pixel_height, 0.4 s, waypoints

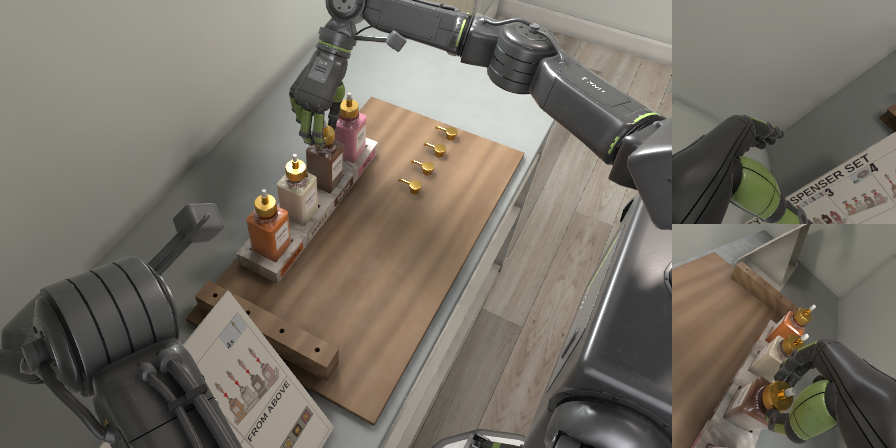R -26 758 817, -1 100 -1, -52 -1 -85, 31, tips 15 23 124, 24 70 125, 6 69 126, -10 40 66, -21 39 60. L -216 509 244, 0 100 0, 86 0 -51, 96, tips 15 12 123, 21 -106 124, 4 -106 125, -13 -107 122, -28 -104 102. Base. Camera 920, -1 78 63, 100 1 0

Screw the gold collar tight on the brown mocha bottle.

R323131163501487499482t501525491i498489496m500490494r500500497l500500498 L096368411500500500500t500500500 B500500500
